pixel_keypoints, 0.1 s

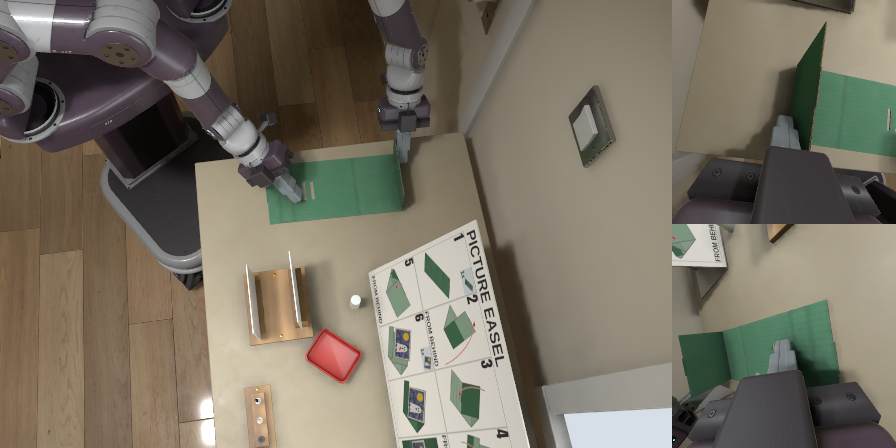R -83 -62 1205, 55 57 61, -83 28 49, 0. L 135 -143 1221, 3 78 62, -99 10 -8, 0. Base. Camera 1140, 3 -33 -95

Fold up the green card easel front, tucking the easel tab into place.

R422398502462452502455456502 L568324514560401514570400513
